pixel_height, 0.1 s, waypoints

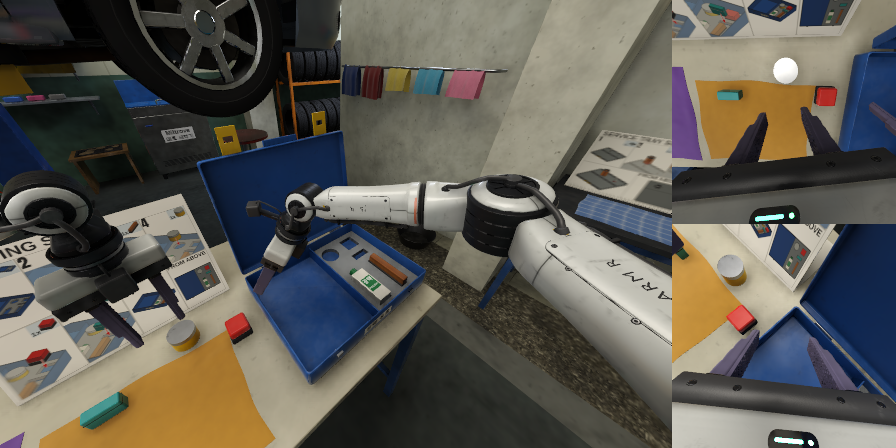R -175 443 384, -46 88 9, 18 0 98, 82. L -325 390 220, 0 100 0, 65 0 76, 56. Base. Camera 558, 0 59 80, 100 0 0

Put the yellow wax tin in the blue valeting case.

R267273115500501500500 L157324168500501500500 B500500599
